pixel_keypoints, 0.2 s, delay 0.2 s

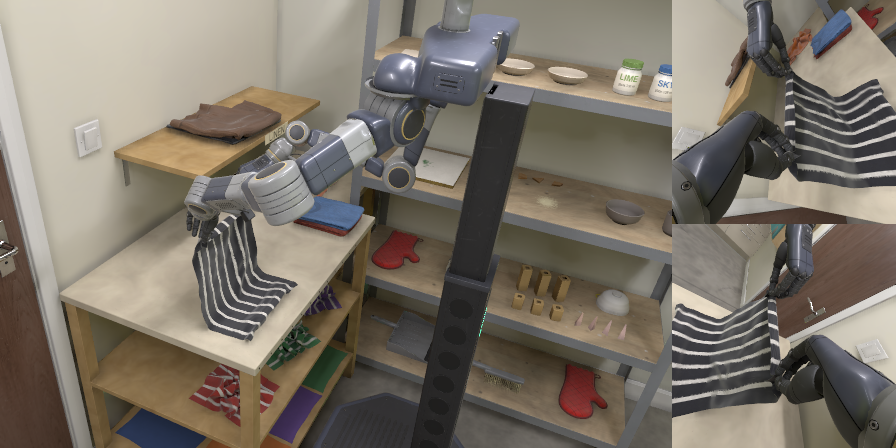R -247 -64 1606, -32 76 56, -74 17 -65, 0, tips 16 41 122, 21 55 125, 4 54 125, -13 51 122, -27 53 109. L -330 33 1431, -31 76 57, -3 59 -81, 0, tips 16 -41 123, 22 -55 125, 4 -54 126, -12 -50 121, -28 -51 109. Base. Camera 1837, 7 -86 -50

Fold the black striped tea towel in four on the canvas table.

R414429517404476517398478517t501506498i500495498m500498499r500501499l500500500 L369479520357535520358526519t500494498i499505498m500503499r500500500l500500500 B500500500
